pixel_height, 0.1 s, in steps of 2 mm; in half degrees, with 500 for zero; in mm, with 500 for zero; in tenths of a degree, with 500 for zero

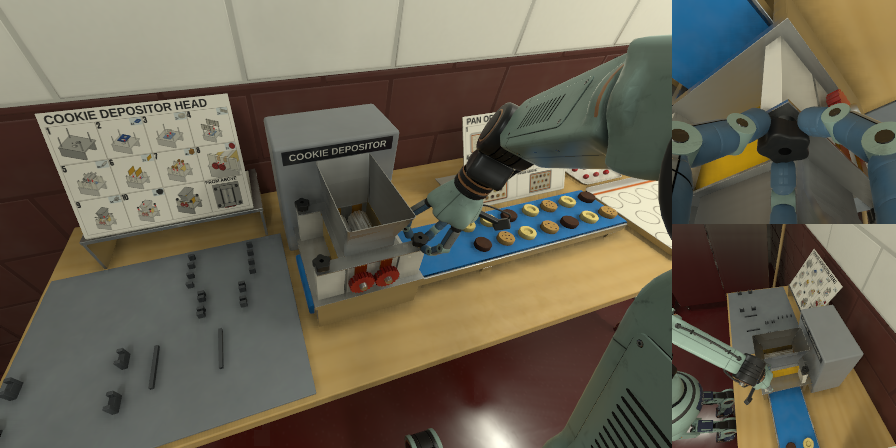R 180 440 399, -29 95 9, -74 -17 -65, 28, tips 0 -18 146, 17 9 146, -25 14 147. Base. Camera 1437, 0 70 71, 100 0 0

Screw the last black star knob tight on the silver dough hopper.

R422238499500512500485t500520490i477487485m525486487 B500500500
